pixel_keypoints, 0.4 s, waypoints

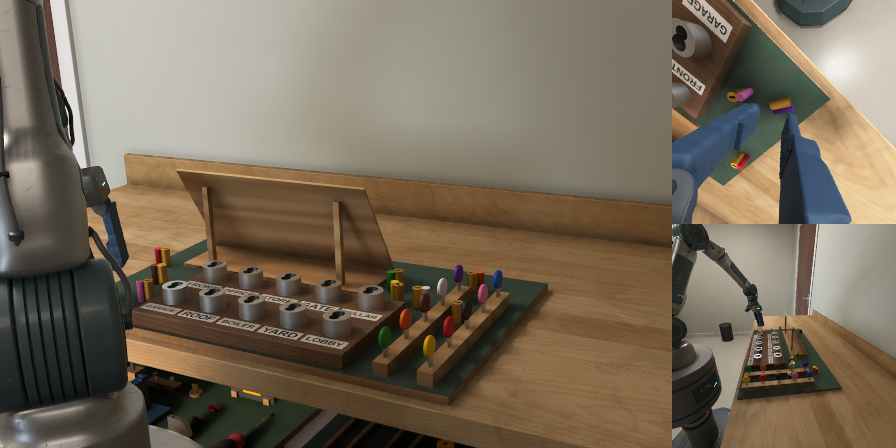R -361 64 1298, 22 88 42, -97 17 15, 31. Camera 498, -5 -95 -30

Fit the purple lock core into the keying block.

R215469492273559494249562509
